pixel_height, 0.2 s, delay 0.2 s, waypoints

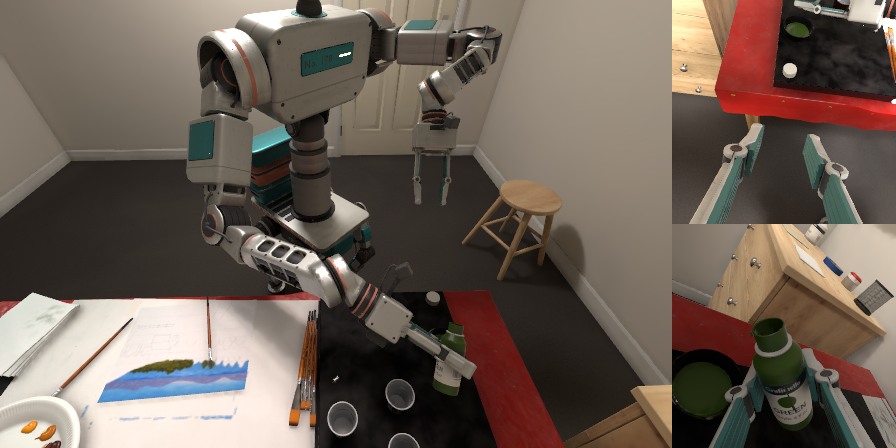R 216 540 244, 84 34 -42, -3 -73 -68, 39. L 240 459 624, -4 79 -62, -100 0 7, 47. Camera 643, 0 66 75, 100 0 0

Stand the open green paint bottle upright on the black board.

R453351112532513484493 L430196185499499500500
